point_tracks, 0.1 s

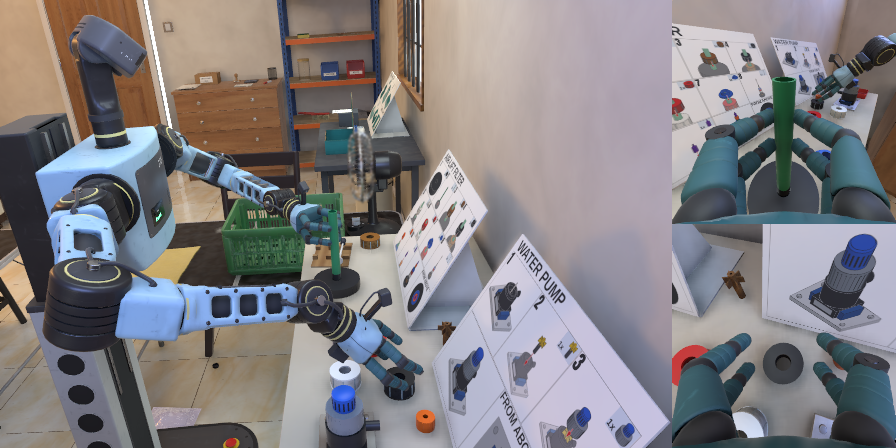R 109 238 902, 71 53 46, 29 37 -88, 67, tips 19 -42 131, 19 42 131, -19 42 131, -19 -42 131. L -8 21 1217, 63 36 -68, -77 29 -56, 13, tips 19 15 130, 19 -15 130, -19 -15 130, -19 15 130. Base. Camera 1451, -7 -91 -40
0: (349.3, 329.5, 0.847)
1: (388.1, 345.4, 0.941)
2: (408.0, 375.9, 0.864)
3: (0.019, -0.042, 0.131)
4: (0.019, 0.042, 0.131)
5: (-0.019, 0.042, 0.131)
6: (-0.019, -0.042, 0.131)
10: (301.2, 214.1, 1.299)
11: (325.8, 234.3, 1.208)
12: (336.9, 230.0, 1.226)
13: (0.019, 0.015, 0.130)
14: (0.019, -0.015, 0.130)
15: (-0.019, -0.015, 0.130)
16: (-0.019, 0.015, 0.130)
base: (0.000, 0.000, 0.000)

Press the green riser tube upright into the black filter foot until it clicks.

0: (349.3, 329.6, 0.847)
1: (388.1, 345.4, 0.941)
2: (408.0, 376.0, 0.863)
4: (0.019, 0.042, 0.132)
5: (-0.019, 0.042, 0.132)
6: (-0.019, -0.042, 0.132)
10: (301.4, 215.6, 1.300)
11: (328.3, 235.0, 1.212)
12: (334.9, 232.4, 1.224)
13: (0.019, -0.007, 0.120)
14: (0.019, 0.023, 0.104)
15: (-0.019, 0.023, 0.105)
16: (-0.019, -0.021, 0.108)
